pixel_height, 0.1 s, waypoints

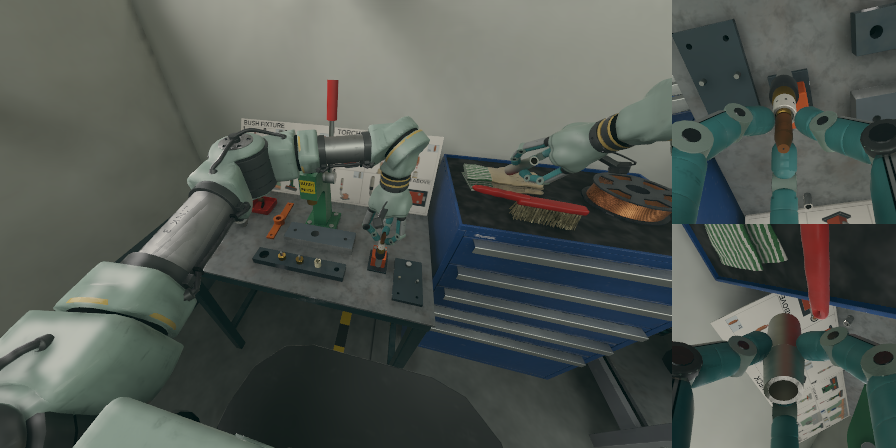R 452 258 492, -7 71 70, -84 33 -42, 20, tips 0 -17 145, 15 9 145, -16 10 145. L 120 405 400, 0 100 0, -100 0 -7, 17, tips 0 17 146, 14 -8 147, -15 -8 146. Base. Head 14 42. Camera 590, 0 67 74, 100 0 0

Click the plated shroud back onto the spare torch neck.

R524164332500500500486t499518491i476486483m525486484 L383235184499462500491t500496500i496502500m503502500 B500500500 E497500
